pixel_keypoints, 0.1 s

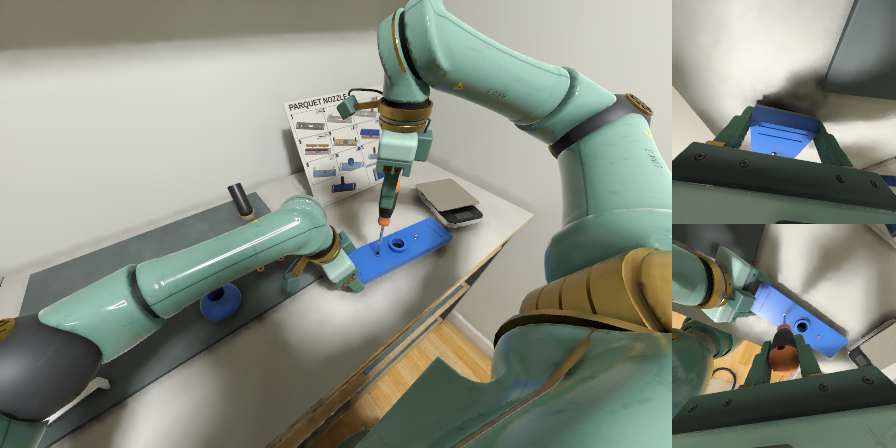R 92 -52 398, 1 72 69, 27 -67 69, 31. L 27 105 498, 38 51 77, -47 -61 63, 79. Base. Head -37 44. Camera 449, 0 -72 -70

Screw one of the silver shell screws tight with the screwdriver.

R564353506544464523557448489 L489535501501548495522592508 B500500500
